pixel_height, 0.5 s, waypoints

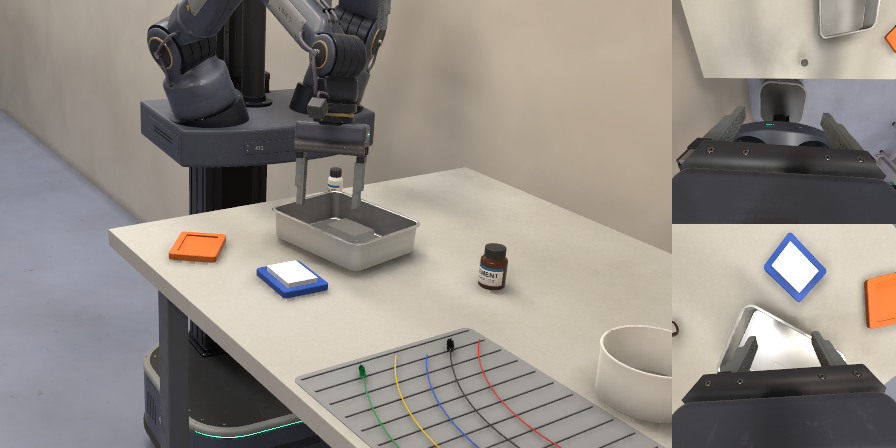R 13 505 1415, -2 98 -22, -98 3 22, 78. L 49 285 1760, 0 100 0, -87 0 -49, 110. Camera 604, 2 36 93, 100 -5 0

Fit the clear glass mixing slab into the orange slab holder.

R342188092508549499504 L354023319500500500500
